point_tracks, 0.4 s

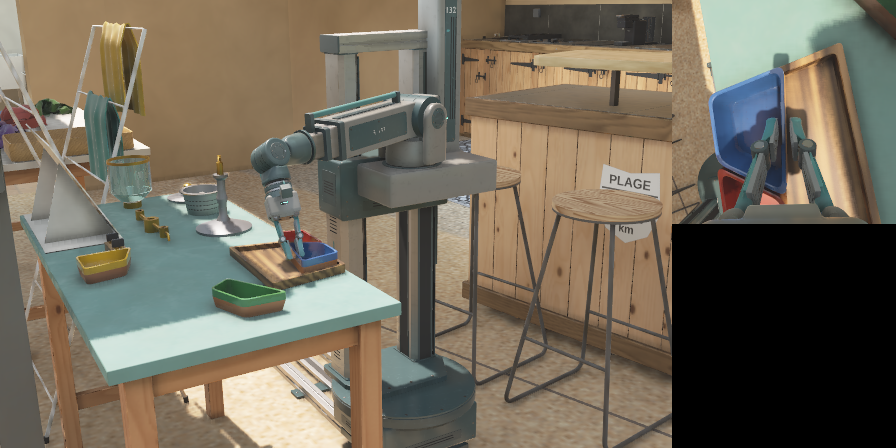R -93 63 1744, 25 95 -18, -94 20 -26, 14. Base. Camera 1368, -3 -96 -28
0: (280.5, 200.4, 1.766)
1: (300.5, 249.9, 1.749)
2: (285.8, 253.0, 1.740)
base: (0.000, 0.000, 0.000)

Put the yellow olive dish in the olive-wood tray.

0: (279.1, 194.9, 1.769)
1: (300.3, 244.0, 1.752)
2: (283.1, 247.6, 1.742)
